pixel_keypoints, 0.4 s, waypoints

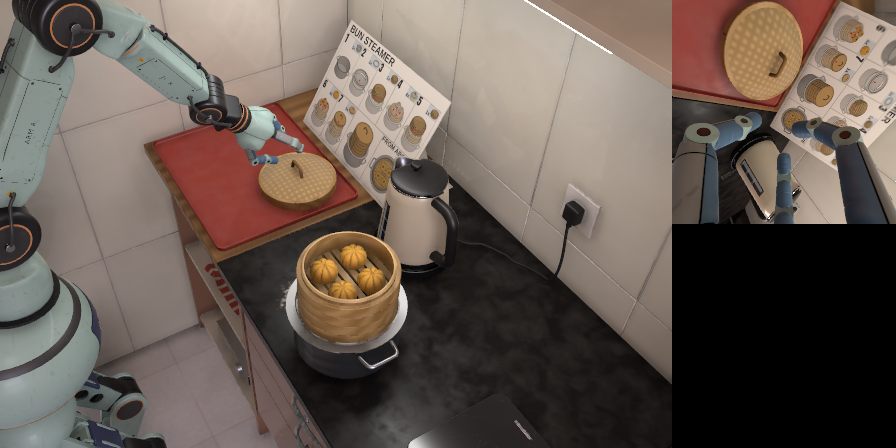R -113 -170 1553, 53 26 81, 66 -72 -20, 46, tips 0 -37 146, 16 9 143, -32 19 146. Base. Camera 1159, 0 -71 -70

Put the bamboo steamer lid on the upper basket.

R408358559437396553452366552t500500500i499500500m500500500 B500500500
